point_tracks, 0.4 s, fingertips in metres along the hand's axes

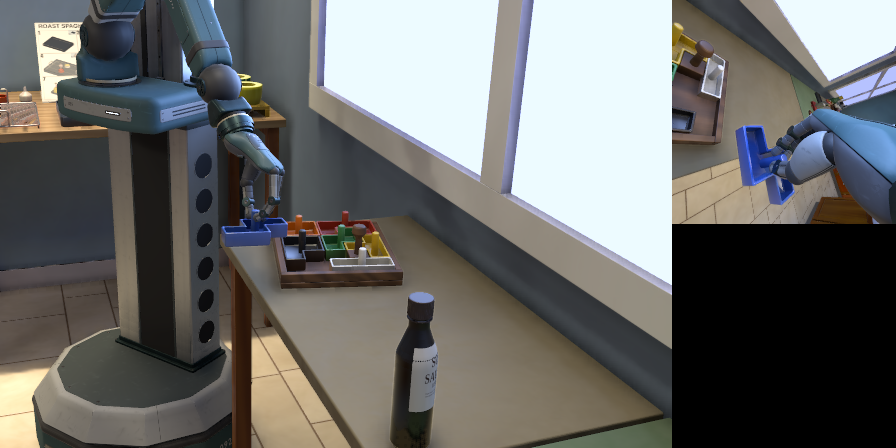R -139 -19 1430, -17 98 10, 83 19 -53, 6, tips 15 36 124, 24 56 125, 7 58 125. Base. Camera 647, 4 -94 -35
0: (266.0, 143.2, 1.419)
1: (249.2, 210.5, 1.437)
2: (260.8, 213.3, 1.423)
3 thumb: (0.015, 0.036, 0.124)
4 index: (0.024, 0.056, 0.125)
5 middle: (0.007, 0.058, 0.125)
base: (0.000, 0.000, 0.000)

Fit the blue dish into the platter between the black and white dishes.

0: (265.9, 143.0, 1.418)
1: (250.6, 210.7, 1.435)
2: (259.5, 212.8, 1.424)
3 thumb: (0.015, 0.046, 0.121)
4 index: (0.023, 0.052, 0.123)
5 middle: (0.006, 0.051, 0.122)
base: (-0.095, 0.006, -0.136)
